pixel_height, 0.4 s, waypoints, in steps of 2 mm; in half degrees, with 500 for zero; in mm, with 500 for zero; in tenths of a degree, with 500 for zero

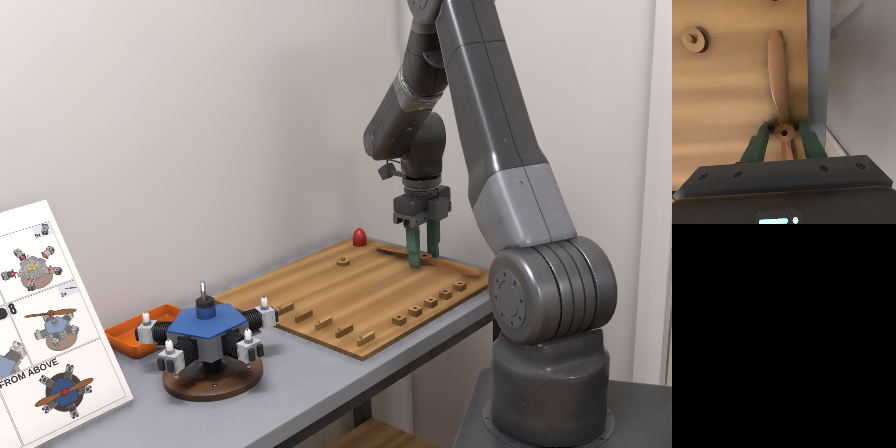R 126 580 1453, 0 100 0, 68 0 73, 44. Base. Camera 1424, -2 33 94, 100 6 0

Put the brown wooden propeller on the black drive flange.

R423254422500500500456 B500500500
